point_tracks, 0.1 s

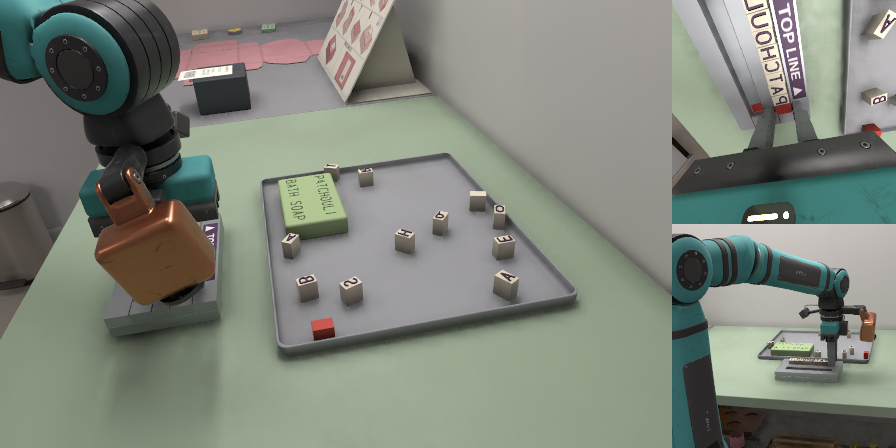R -161 55 515, 8 85 52, 98 -15 11, 26. Camera 349, -8 -85 -52
0: (146.0, 170.7, 0.453)
1: (155.2, 280.4, 0.513)
2: (200.8, 272.9, 0.518)

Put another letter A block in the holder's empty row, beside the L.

0: (143.8, 152.4, 0.445)
1: (153.2, 266.1, 0.505)
2: (199.5, 258.4, 0.510)
